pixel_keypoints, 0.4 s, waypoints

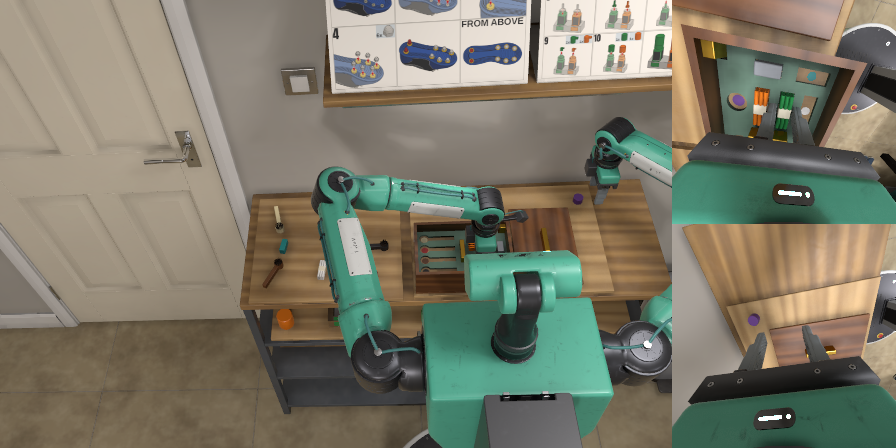R 686 -87 1838, 9 60 80, -3 80 -60, 53. L 378 81 1825, 8 59 80, -3 80 -59, 23. Base. Camera 1637, -9 -59 -80

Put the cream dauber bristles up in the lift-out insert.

R768404500755433500760465500 L647492483643544484642524484 B500500500
